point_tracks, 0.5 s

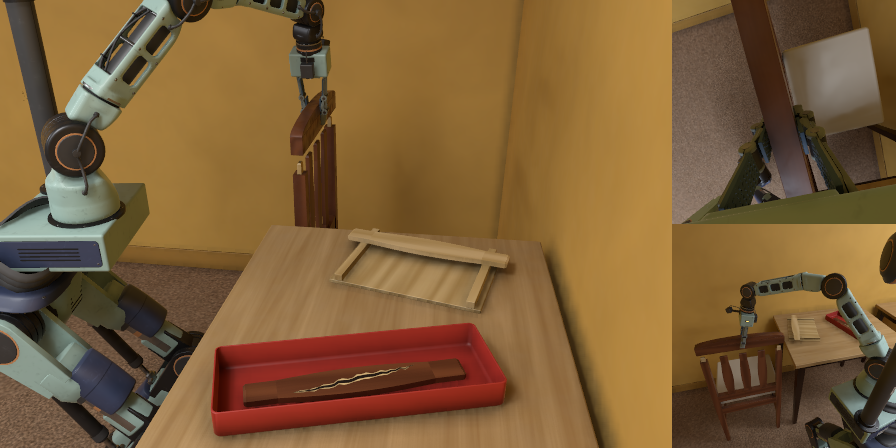R -55 -288 1610, 6 78 62, 99 5 -16, 29. Base. Camera 1376, -2 -90 -43
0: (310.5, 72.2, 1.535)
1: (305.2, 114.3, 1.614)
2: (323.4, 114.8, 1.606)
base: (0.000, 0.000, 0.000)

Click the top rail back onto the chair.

0: (310.6, 74.9, 1.536)
1: (310.8, 116.9, 1.613)
2: (318.2, 117.1, 1.609)
